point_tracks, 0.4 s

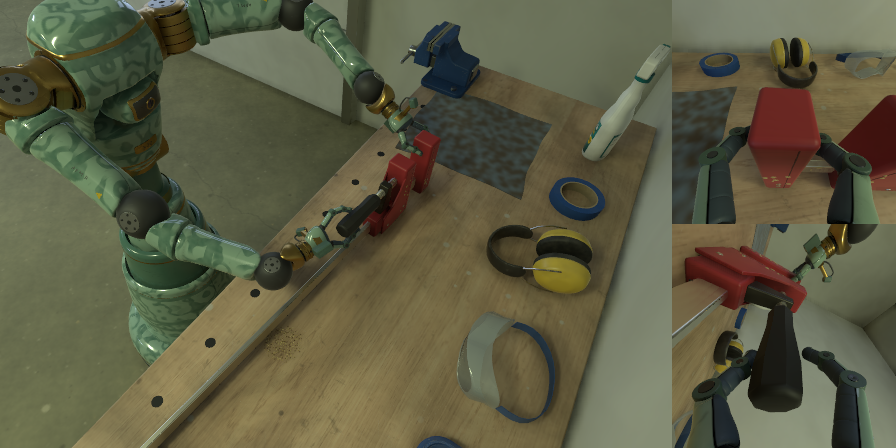R 28 -8 818, 80 -52 30, -35 -80 -48, 33, tips 0 -25 96, 0 19 96. L 188 -163 933, 68 73 -1, -64 59 -49, 31, tips 0 20 95, 0 -22 96. Camera 1614, 4 -63 -78
0: (297.2, 253.8, 0.782)
1: (354.9, 230.0, 0.831)
2: (345.5, 206.8, 0.805)
3: (0.000, -0.025, 0.096)
4: (0.000, 0.019, 0.096)
10: (385.2, 104.9, 0.935)
11: (417.2, 152.3, 0.921)
12: (430.3, 140.2, 0.946)
13: (0.000, 0.020, 0.095)
14: (0.000, -0.022, 0.096)

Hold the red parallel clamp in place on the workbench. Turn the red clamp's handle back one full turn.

0: (295.8, 250.6, 0.778)
1: (352.5, 230.6, 0.838)
2: (347.8, 206.0, 0.798)
3: (0.000, -0.026, 0.096)
4: (0.000, 0.026, 0.097)
10: (385.2, 104.9, 0.935)
11: (419.1, 150.6, 0.924)
12: (428.3, 142.0, 0.942)
13: (0.000, -0.010, 0.079)
14: (0.000, 0.020, 0.066)
